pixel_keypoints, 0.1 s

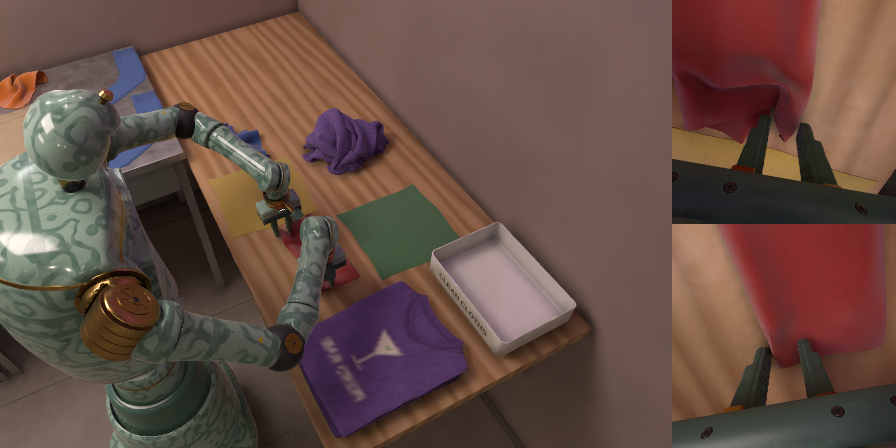R -31 154 1394, 4 64 76, 89 -38 27, 30. L -149 15 1512, 4 64 77, -88 38 -28, 28. Base. Camera 1984, -3 -64 -77

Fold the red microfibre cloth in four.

R484546500481592501494584499 L441464500440510501453503500 B500500500
